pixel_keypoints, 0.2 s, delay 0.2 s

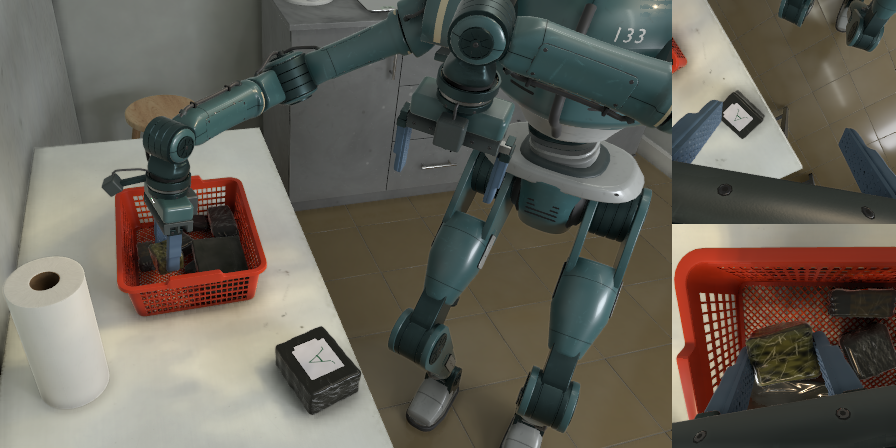R -286 50 1059, -15 85 50, -50 -50 71, 53. L 139 -62 798, -6 68 73, 90 35 -26, 110. Camera 769, 6 -80 -60

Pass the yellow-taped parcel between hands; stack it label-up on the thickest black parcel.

R329401486342516464333498471 L614363489639467529543422497
